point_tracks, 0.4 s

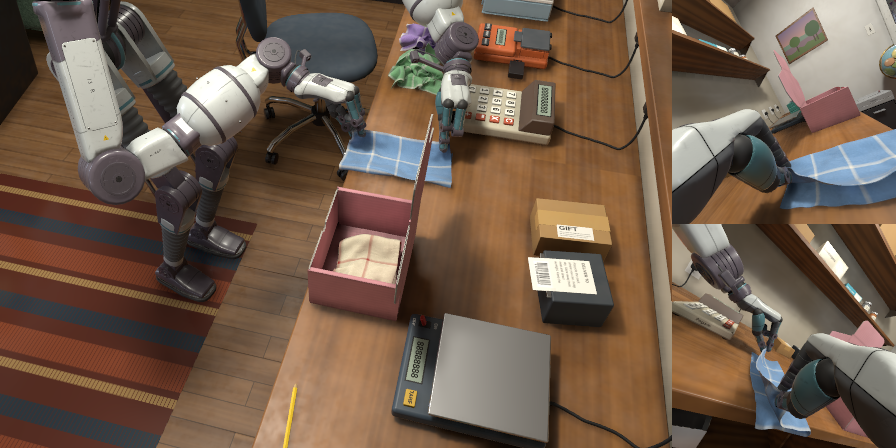R 49 -220 1451, 44 78 45, 73 -2 -69, 0, tips 21 47 154, 25 65 155, 9 56 79. L 252 -185 1419, -10 96 27, -7 -28 96, 0, tips 19 -47 154, 25 -64 155, 9 -55 79. Base. Camera 1743, 0 -66 -75
0: (333.3, 85.3, 1.397)
1: (352.7, 130.4, 1.458)
2: (359.0, 129.4, 1.444)
3: (0.021, 0.047, 0.154)
4: (0.025, 0.065, 0.155)
5: (0.009, 0.056, 0.079)
10: (452.3, 90.0, 1.386)
11: (443.1, 142.1, 1.428)
12: (445.2, 143.5, 1.409)
13: (0.019, -0.047, 0.154)
14: (0.025, -0.064, 0.155)
15: (0.009, -0.055, 0.079)
base: (0.000, 0.000, 0.000)

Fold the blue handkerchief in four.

0: (333.3, 90.7, 1.413)
1: (352.6, 135.1, 1.473)
2: (358.8, 134.1, 1.460)
3: (0.023, 0.065, 0.147)
4: (0.028, 0.047, 0.148)
10: (451.4, 95.4, 1.401)
11: (442.4, 146.9, 1.444)
12: (444.5, 148.3, 1.425)
13: (0.023, -0.067, 0.147)
14: (0.028, -0.045, 0.147)
15: (0.009, -0.056, 0.079)
